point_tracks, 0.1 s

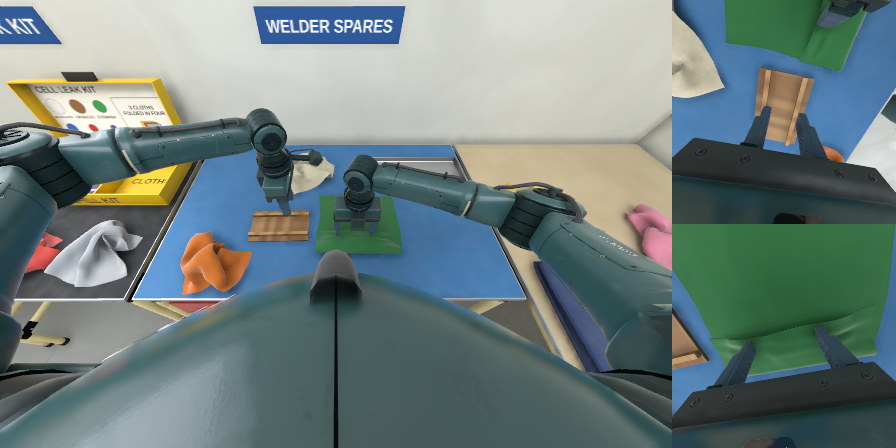R 52 20 628, 0 58 81, 100 0 0, 84. L -125 -53 579, 1 54 84, -1 84 -54, 36. Base. Head 0 54. Camera 1349, 0 -58 -81
0: (357.1, 201.7, 0.531)
1: (334.9, 229.9, 0.628)
2: (372.1, 230.1, 0.628)
10: (276.0, 167.7, 0.478)
11: (285.2, 211.3, 0.563)
12: (288.0, 194.1, 0.594)
base: (0.000, 0.000, 0.000)
head: (0.000, 0.949)

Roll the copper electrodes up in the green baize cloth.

0: (356.7, 200.2, 0.540)
1: (334.9, 228.2, 0.637)
2: (371.6, 228.3, 0.637)
